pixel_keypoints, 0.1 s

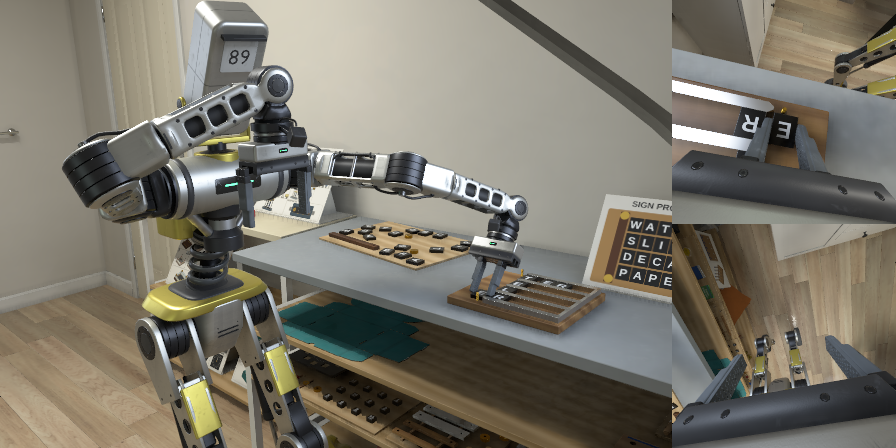R -98 -18 969, 4 97 24, -70 20 -68, 110. L 338 152 1331, -38 91 -20, -71 -14 69, 33. Base. Camera 519, -4 -97 -24

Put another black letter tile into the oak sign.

R437376500 L668528491642597489660603493 B500500500
